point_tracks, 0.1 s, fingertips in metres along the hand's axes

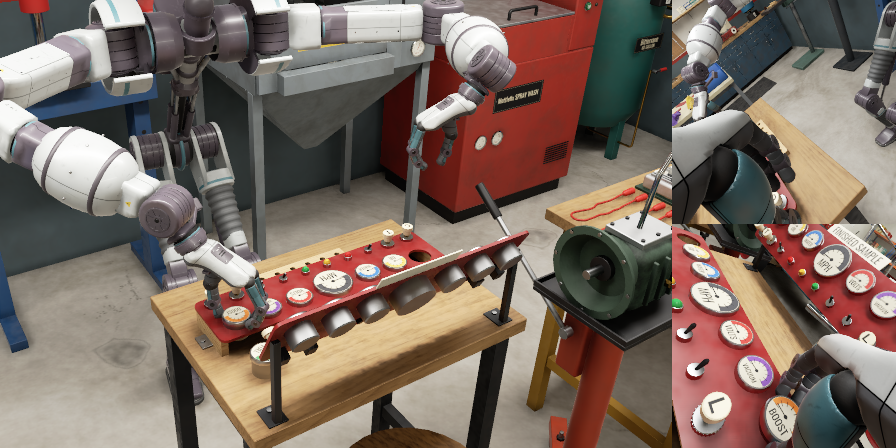R -200 178 1481, -2 87 50, 95 18 -27, 52, tips 21 23 153, 34 96 155, 9 95 154. L 227 -154 1777, -3 86 51, 95 -13 29, 30, tips 21 -32 153, 34 -83 155, 9 -83 154. Base. Camera 1806, 3 -86 -51
0: (231.0, 261.8, 1.420)
1: (217.8, 308.8, 1.490)
2: (251.0, 316.4, 1.471)
3 thumb: (0.021, 0.023, 0.153)
4 index: (0.034, 0.096, 0.155)
5 middle: (0.009, 0.095, 0.154)
10: (435.4, 111.1, 1.716)
11: (439.8, 157.3, 1.785)
12: (420.6, 159.6, 1.770)
13 thumb: (0.021, -0.032, 0.153)
14 index: (0.034, -0.083, 0.155)
15 middle: (0.009, -0.083, 0.154)
base: (0.000, 0.000, 0.000)

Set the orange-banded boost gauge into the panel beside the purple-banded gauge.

0: (230.6, 263.1, 1.422)
1: (216.9, 309.9, 1.492)
2: (251.3, 317.7, 1.472)
3 thumb: (0.021, 0.020, 0.153)
4 index: (0.034, 0.097, 0.155)
5 middle: (0.009, 0.096, 0.154)
10: (435.4, 111.1, 1.716)
11: (439.8, 157.3, 1.784)
12: (420.7, 159.6, 1.770)
13 thumb: (0.021, -0.033, 0.153)
